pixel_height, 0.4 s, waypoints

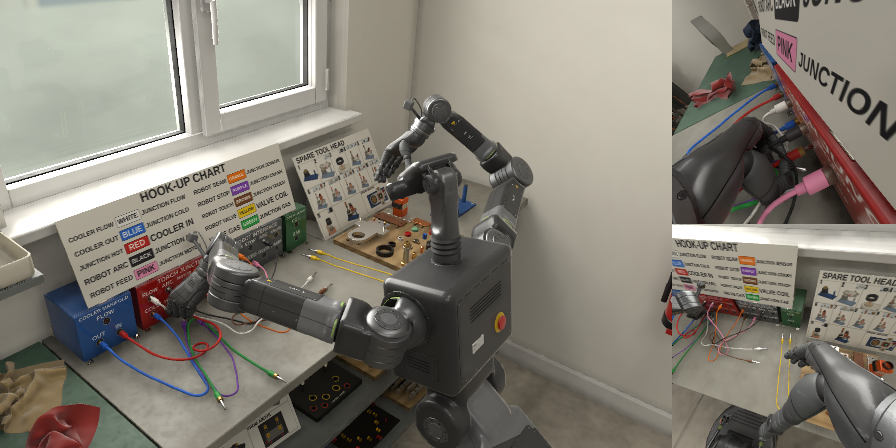R 178 643 1504, -15 79 -60, -70 34 62, 96, tips 15 -12 123, 21 106 124, 4 106 125, -13 107 122, -28 104 102. L -393 946 1245, -20 97 16, 64 0 77, 0, tips 18 -37 106, 19 -54 108, 6 -44 66, -10 -41 59, -21 -40 53. Base. Camera 974, 1 47 88, 100 -2 0

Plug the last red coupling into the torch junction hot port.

R393175331500500500500t500500500 L178311029501500501501t503479486i505521484m500499497r500498497l500498498 B500500500
